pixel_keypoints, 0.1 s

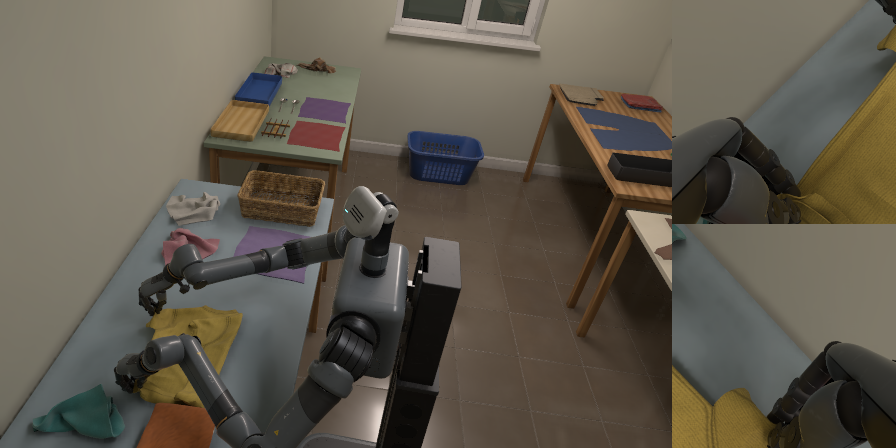R -562 266 1681, -14 81 57, -98 -2 -20, 0, tips 16 38 124, 24 52 125, 6 53 125, -13 48 121. L -541 430 1484, -13 80 59, 94 29 -19, 0, tips 16 -38 124, 24 -54 125, 6 -54 126, -13 -48 121. Base. Camera 2098, 9 -82 -57

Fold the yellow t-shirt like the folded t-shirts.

R319580496326625496316624496t505533484i498480491m500491495r500500500 L301689497307734498301730498t505467484i498520491m500511494r500500500 B500500500
